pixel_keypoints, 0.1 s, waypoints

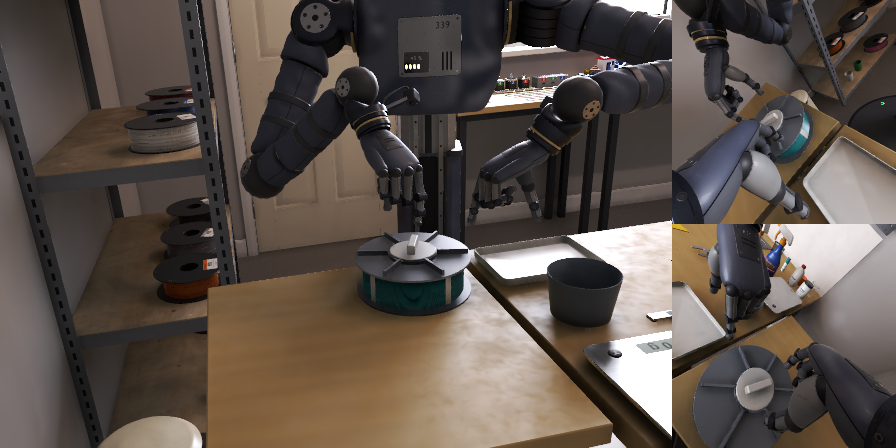R 112 -22 1002, 6 93 36, 50 29 -82, 48, tips 15 4 124, 15 89 125, 6 43 74, -10 40 66, -21 39 60. L 284 -15 1021, 6 93 36, 99 -2 -12, 67, tips 15 12 123, 16 -97 126, 7 -43 74, -10 -40 66, -22 -39 60. Base. Camera 502, -6 -93 -37

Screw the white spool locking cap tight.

R528340491518439491547453493t500499500i500500500m500500499r500500500l501500500 L703329469726435471669436471t500500500i499491497m500500500r500500500l500500500 B500500500
